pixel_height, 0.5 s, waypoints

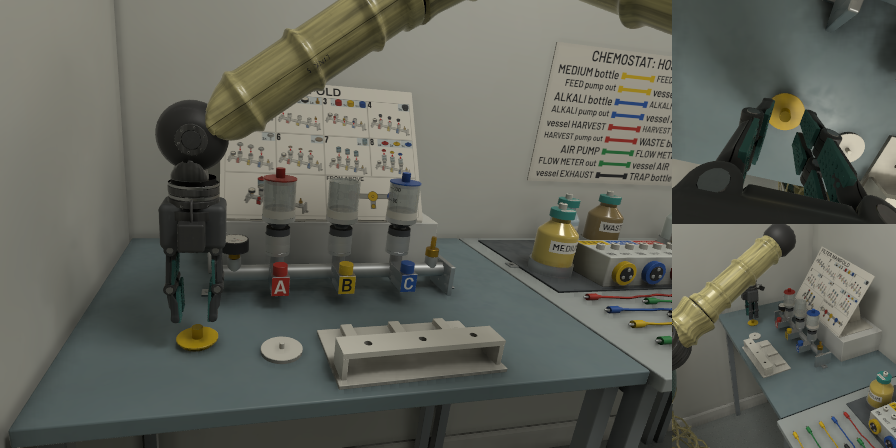R -174 296 542, 0 100 0, 98 0 21, 34. Camera 362, 2 29 96, 100 -8 0

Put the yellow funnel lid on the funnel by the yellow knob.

R196322032500500500500
